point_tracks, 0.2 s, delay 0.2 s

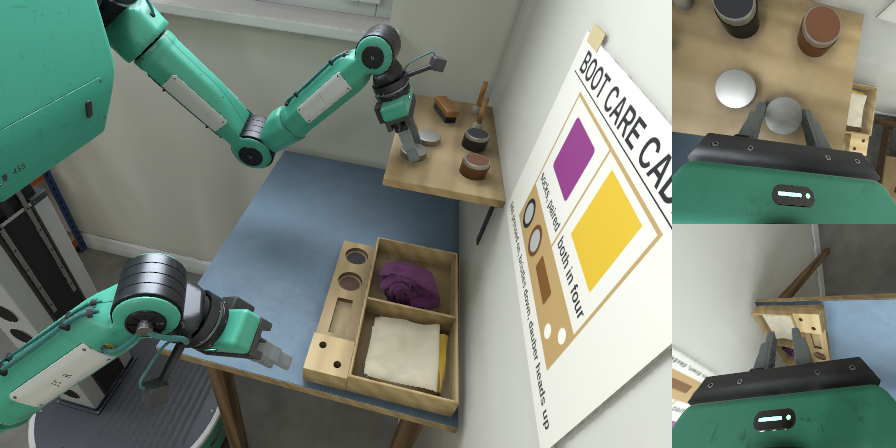R -87 194 566, 57 55 61, -79 14 60, 24. L 163 -158 818, 42 75 52, -23 64 -74, 54. Base. Camera 731, 7 -74 -66
0: (210.6, 325.1, 0.493)
1: (284.8, 359.3, 0.553)
2: (263.7, 357.5, 0.579)
10: (393.9, 93.5, 0.756)
11: (412.1, 155.8, 0.791)
12: (415.0, 138.2, 0.845)
base: (0.000, 0.000, 0.000)

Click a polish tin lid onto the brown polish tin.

0: (210.5, 325.1, 0.493)
1: (284.8, 359.3, 0.553)
2: (263.7, 357.4, 0.579)
10: (394.2, 91.6, 0.755)
11: (412.7, 152.8, 0.792)
12: (415.2, 137.8, 0.840)
